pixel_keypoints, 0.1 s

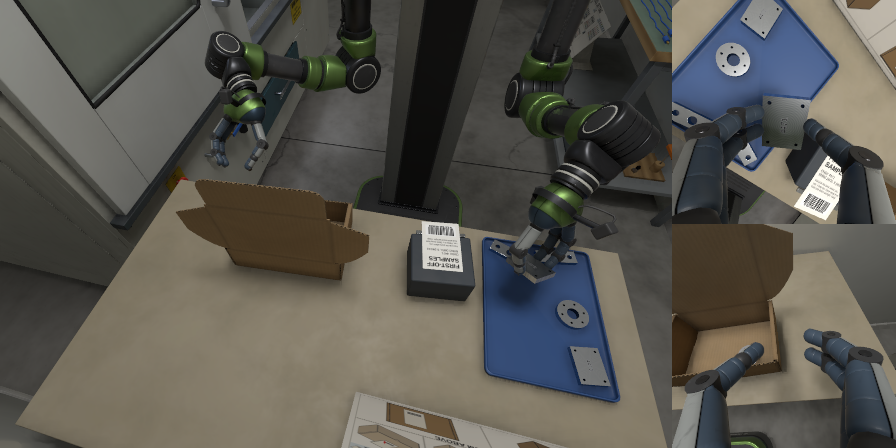R -218 -137 740, -18 98 2, -97 -18 18, 44, tips 0 -31 145, 12 30 147, -12 30 147. L 352 69 605, -1 83 56, -91 22 -34, 43, tips 0 30 145, 12 -30 146, -12 -30 146. Base. Camera 1472, -4 -58 -82

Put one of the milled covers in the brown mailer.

R409325500414409499385403501t500500500i500500500m500500501 L681446494649540501671531489t500485496i500513497m500513497 B500500500
